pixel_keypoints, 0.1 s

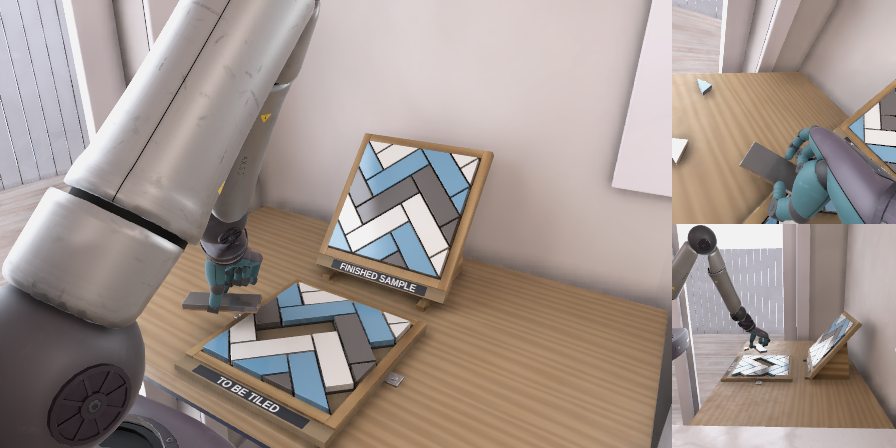R -188 126 843, -15 90 41, 9 -40 91, 21, tips 17 21 108, 17 70 108, 6 45 62, -10 43 56, -22 42 51. Base. Camera 501, 0 -92 -40

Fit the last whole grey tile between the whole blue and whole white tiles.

R439525479430632483430619467t500508497i501490496m500500500r500500500l501500500 B500500500
